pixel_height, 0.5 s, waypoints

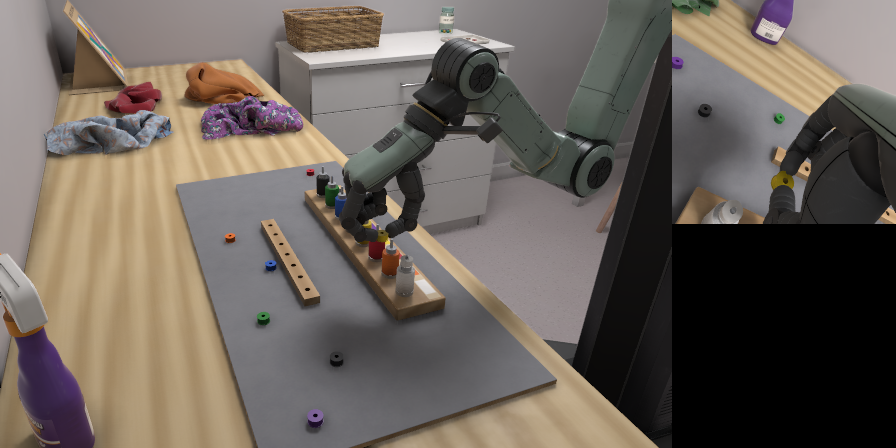R 63 402 682, 0 100 -6, -96 -1 -28, 4, tips 22 38 128, 24 69 131, 8 54 76, -13 50 69. Camera 512, 0 48 88, 100 0 0

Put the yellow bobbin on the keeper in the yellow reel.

R362204108501500500496t501506498i500494497m500500500r500501498
